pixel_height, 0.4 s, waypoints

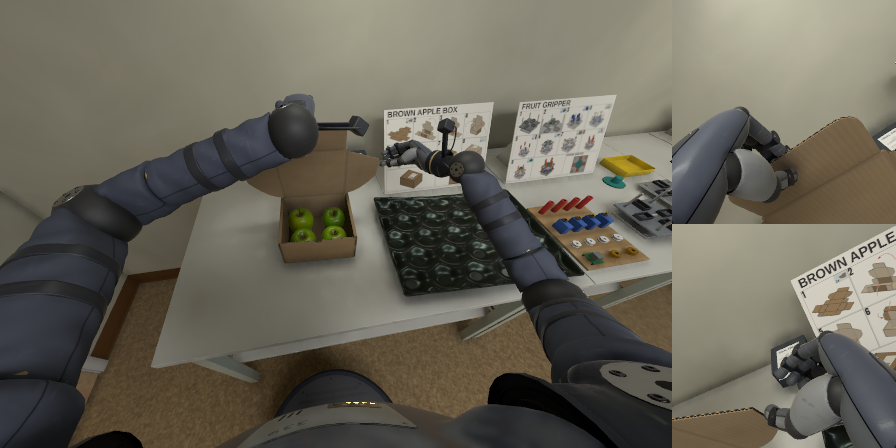R 146 380 571, -86 45 24, 27 0 96, 31, tips 15 24 125, 21 70 126, 4 70 125, -12 71 122, -28 73 109. L -67 266 504, -6 83 55, 9 55 -83, 0, tips 15 -39 124, 21 -52 125, 4 -53 124, -13 -53 122, -28 -56 109. Camera 608, 0 77 64, 100 0 0

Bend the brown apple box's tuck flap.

R385157227500499499501t500500500i500500500m501500500r500500500l500500500 L308148316534499504501t503482493i499510496m501503498r501505498l500503500
